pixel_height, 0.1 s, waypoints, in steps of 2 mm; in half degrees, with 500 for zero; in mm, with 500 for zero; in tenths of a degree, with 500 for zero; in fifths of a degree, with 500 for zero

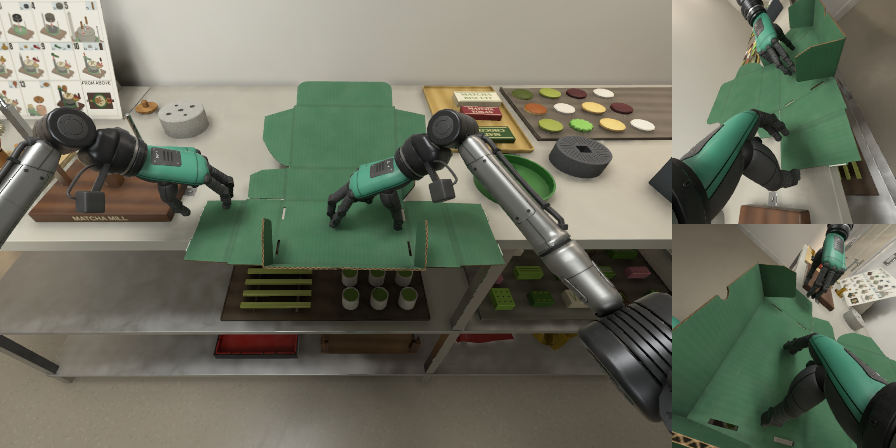R 54 440 404, -3 100 2, -99 -3 11, 96, tips 15 -13 122, 24 106 124, 6 107 125, -10 40 67, -21 39 60. L -238 409 417, 0 98 21, -95 7 -31, 55, tips 15 -12 124, 24 -82 125, 6 -82 125, -10 -40 66, -21 -39 60. Base. Head 0 41. Camera 1304, 0 74 67, 100 0 0

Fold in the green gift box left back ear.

R364229422497501497500t502505502i500500500m496506501r500499500l501499500 L207199446501491498499t500500500i500500500m501499500l500500500 B500500500
